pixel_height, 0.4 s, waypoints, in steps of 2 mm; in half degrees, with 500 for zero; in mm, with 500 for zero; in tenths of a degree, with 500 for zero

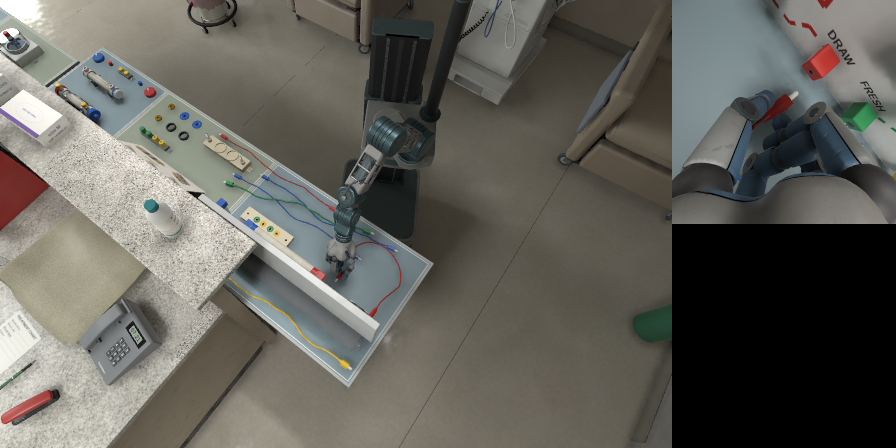R -31 1398 441, -13 87 -48, -87 13 48, 3, tips 0 -27 167, -17 0 124, 0 -5 144, 23 0 95. Base. Camera 2247, -3 91 41, 100 3 0

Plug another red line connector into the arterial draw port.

R335274422499499500497t500515496i496500496m500485486r501500504 B500500500
